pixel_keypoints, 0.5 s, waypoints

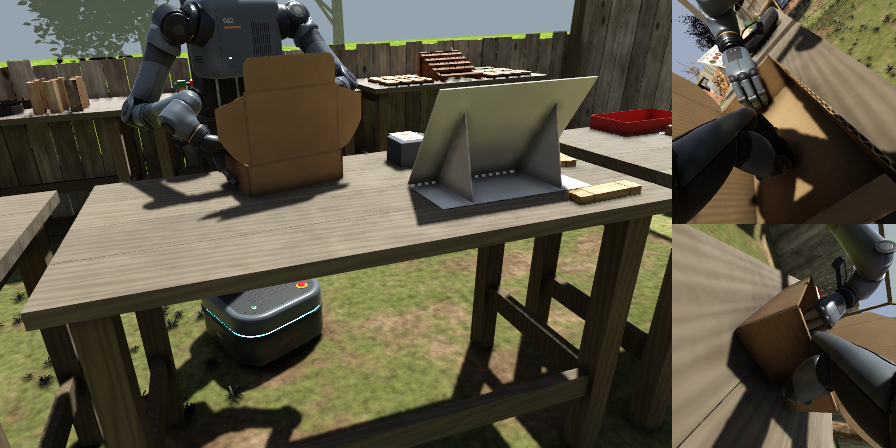R -268 -118 1255, 34 94 -2, 85 -30 43, 6, tips 16 43 122, 25 64 124, 6 66 124, -14 66 121. L -106 -157 1349, 11 96 26, 87 -22 45, 0, tips 14 -42 123, 24 -49 123, 6 -51 125, -13 -49 120. Base. Camera 1249, -4 -92 -39

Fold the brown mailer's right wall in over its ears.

R387372499396435497408431500t500499500i500502500m500502500r500502500 L457342489467403492458406489t502508500i501486503m500490500r499491501 B500500501
